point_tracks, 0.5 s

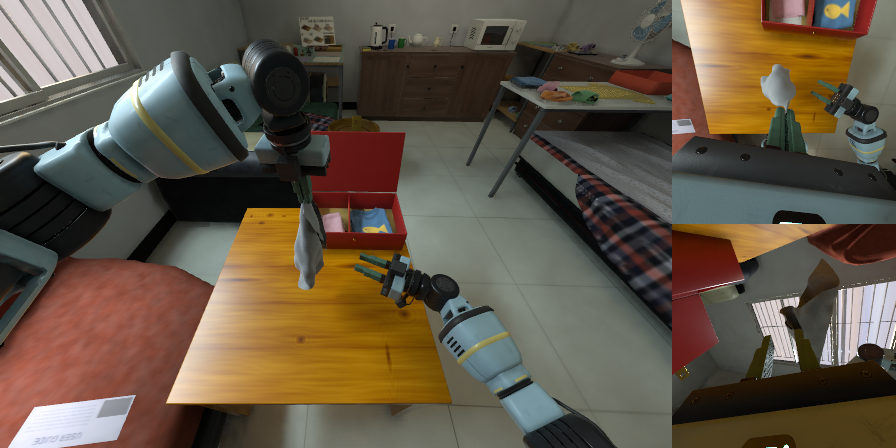R 70 107 616, -91 -31 28, -42 64 -64, 30. L -61 -56 446, 7 61 79, 98 10 -16, 2. Base. Head 0 45. Camera 1233, 0 -71 -71
0: (404.0, 278.4, 0.583)
1: (363.6, 255.1, 0.632)
2: (357.4, 268.7, 0.600)
10: (290.5, 140.8, 0.351)
11: (309.5, 195.5, 0.444)
12: (299.0, 194.7, 0.447)
base: (0.000, 0.000, 0.000)
head: (0.001, 0.787)

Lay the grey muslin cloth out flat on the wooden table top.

0: (388.9, 273.8, 0.593)
1: (351.0, 250.5, 0.645)
2: (343.8, 263.4, 0.613)
10: (290.4, 140.8, 0.351)
11: (309.2, 195.5, 0.444)
12: (299.2, 194.7, 0.447)
head: (0.003, 0.787)
